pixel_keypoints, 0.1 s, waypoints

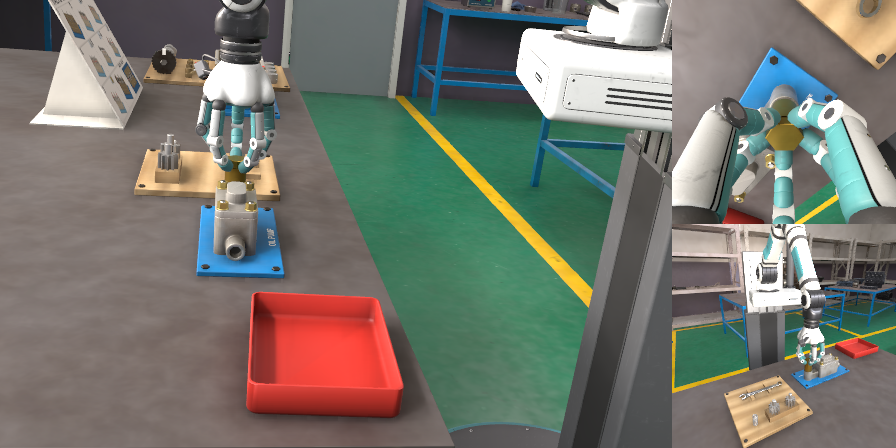R -152 -97 1199, -9 93 35, 97 16 -17, 26, tips 0 -19 145, 19 -6 146, 13 17 146, -13 18 146, -19 -6 146. Camera 441, 9 -93 -35

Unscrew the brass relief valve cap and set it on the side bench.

R404283500389398499410403501t500502499i496501499m497496499r503496499l504502499
